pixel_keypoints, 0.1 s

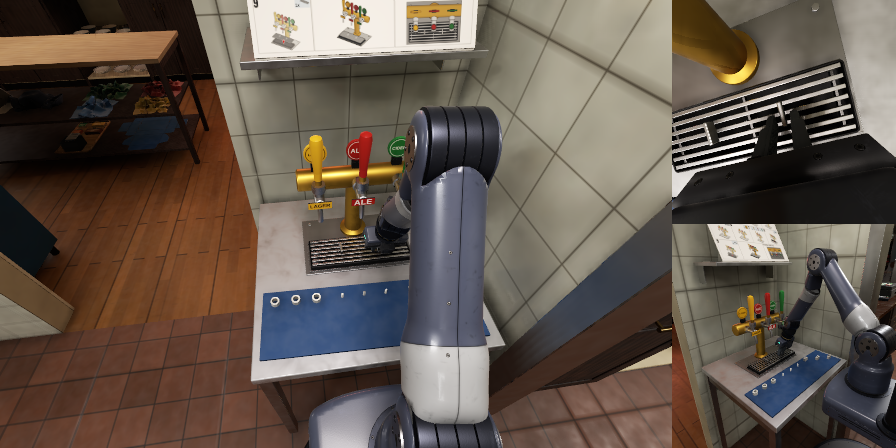R 126 66 908, -6 37 93, 99 -9 10, 20. Base. Head -8 47. Camera 756, 0 -68 -74

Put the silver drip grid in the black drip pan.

R550511500533534499549531500 B500500500
